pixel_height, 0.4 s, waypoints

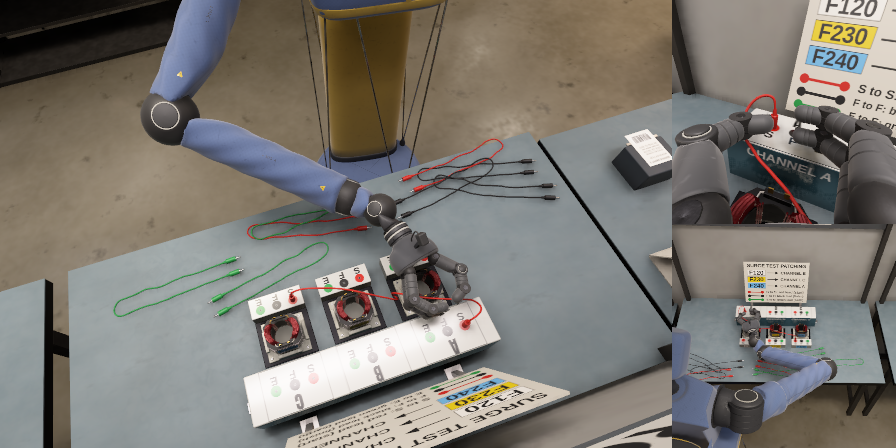R 202 855 244, 53 10 -84, -84 -9 -54, 23, tips 0 -24 159, 15 21 160, -15 22 160. Base. Camera 992, -4 89 46, 100 5 0

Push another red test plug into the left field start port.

R427290181500500500498t500502500i500500500m500499500 B500500500
